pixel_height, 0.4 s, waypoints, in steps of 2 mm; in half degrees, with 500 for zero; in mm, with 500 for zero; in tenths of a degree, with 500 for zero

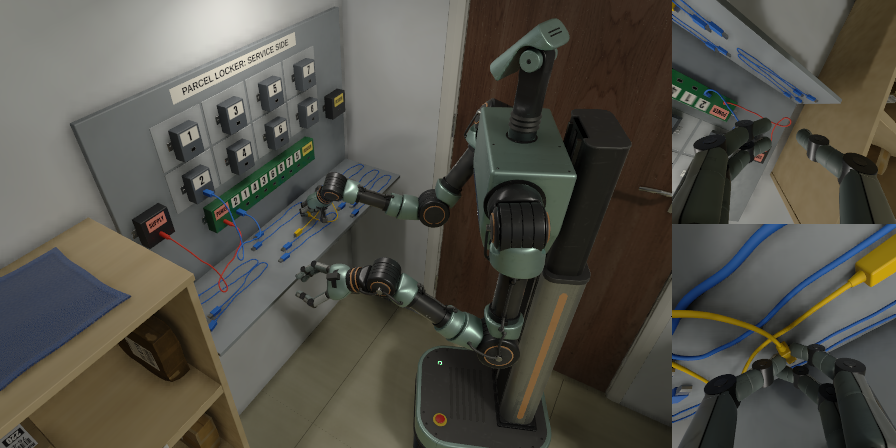R -146 1007 1342, -42 76 50, -89 -25 -37, 0, tips 0 -6 141, 12 13 145, -12 -3 142. L -131 871 845, -86 40 32, -14 41 -90, 26, tips 0 22 145, 12 -22 147, -12 -21 146. Base. Camera 1849, -3 62 78, 100 5 0

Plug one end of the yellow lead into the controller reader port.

R308205433t500518491i500477489m500486493 L301284489500500500500t500500500i500500500m500500500 B500500500
